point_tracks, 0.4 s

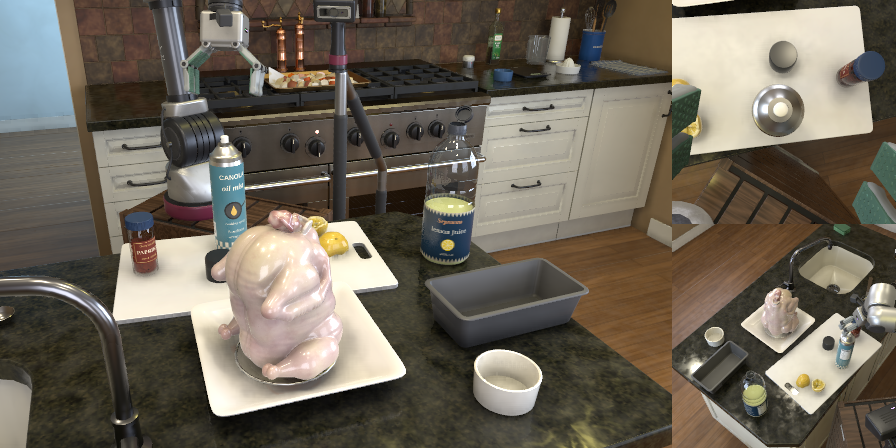R -213 -247 1122, -4 99 11, -99 -6 12, 112. Camera 579, 1 -91 -43
0: (224.0, 27.6, 1.109)
1: (256.6, 93.9, 1.114)
2: (189.1, 91.8, 1.130)

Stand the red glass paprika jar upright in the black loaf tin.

0: (171.4, 50.2, 1.112)
1: (197.4, 112.0, 1.100)
2: (143.1, 112.0, 1.094)
